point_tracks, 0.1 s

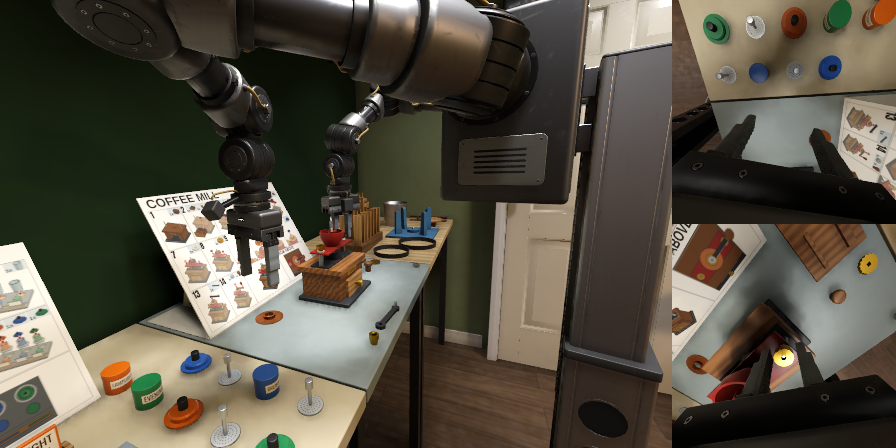R 19 32 945, 5 98 20, 83 -14 53, 33. L -143 92 570, 5 98 20, -74 -10 67, 76. Base. Camera 1227, -4 -98 -19
0: (339.4, 194.5, 0.922)
1: (333.9, 234.7, 0.931)
2: (348.0, 231.9, 0.959)
10: (251.6, 209.0, 0.547)
11: (244.0, 267.6, 0.602)
12: (273.7, 278.3, 0.538)
base: (0.000, 0.000, 0.000)

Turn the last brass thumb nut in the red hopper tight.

0: (339.2, 194.3, 0.921)
1: (337.2, 235.1, 0.922)
2: (344.4, 231.2, 0.968)
10: (251.6, 208.9, 0.547)
11: (244.0, 267.5, 0.602)
12: (273.7, 278.3, 0.538)
